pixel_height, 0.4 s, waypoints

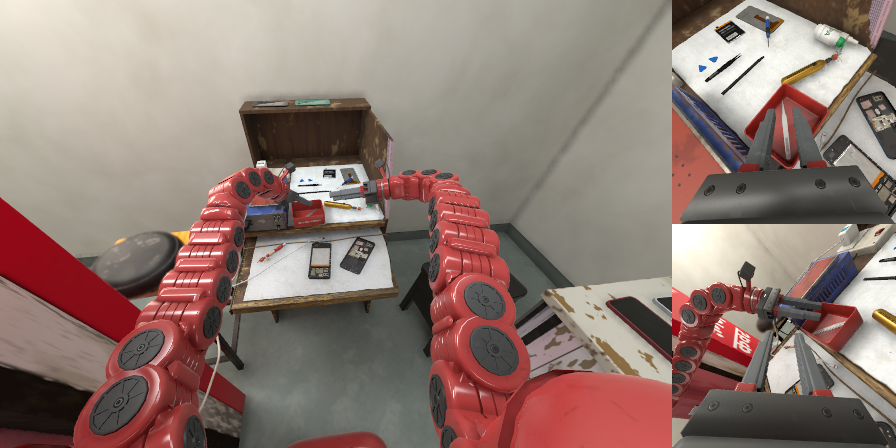R -3 426 597, -96 25 10, 26 75 61, 31. L -113 503 671, 45 70 55, 78 -1 -63, 25. Camera 637, 0 68 74, 100 0 0

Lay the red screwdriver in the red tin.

R334195211 L296210142509517484505
